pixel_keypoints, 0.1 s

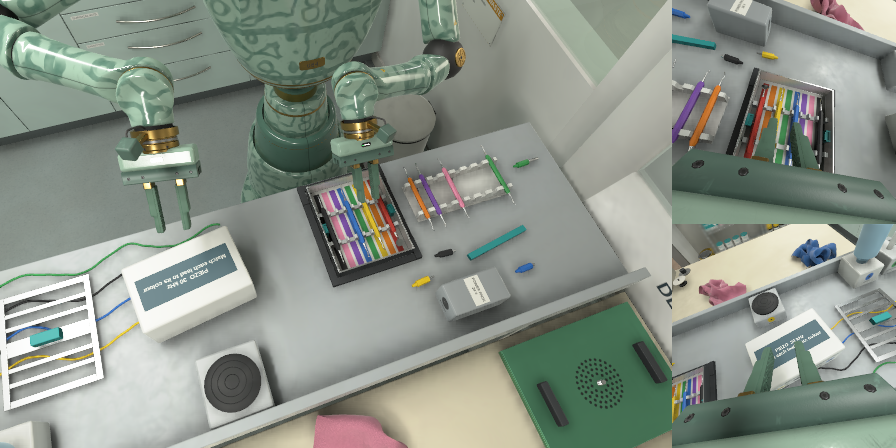R -263 -2 740, 9 95 30, -98 13 -12, 30. L 65 -60 921, 15 91 38, -94 25 -25, 19. Base. Camera 1760, 6 -43 -90

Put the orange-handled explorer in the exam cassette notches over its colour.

R323387500 L547361512546451514564443513 B500500500
